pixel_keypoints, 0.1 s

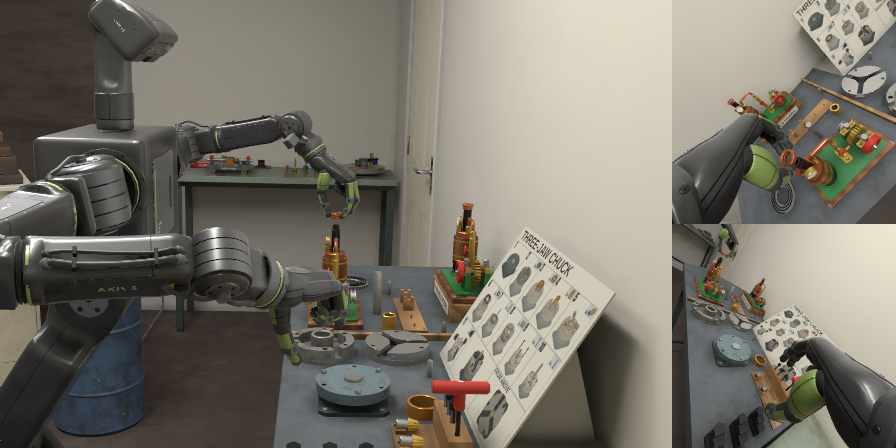R -27 147 960, 25 83 50, 60 -53 60, 66, tips 15 6 124, 24 87 125, 7 87 125, -10 40 66, -21 39 59. L 3 -27 1684, -1 98 20, -97 -5 22, 21, tips 14 -27 124, 24 -63 125, 6 -62 126, -10 -43 56, -22 -42 51. Base. Camera 546, 3 -98 -21

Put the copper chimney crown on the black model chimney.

R454555500459694501497637499t500500500i500501500m500500500r500500500l500500499 L501410502495486501505488503t500491498i499503499m500505498r500500500l501501501 B500500500
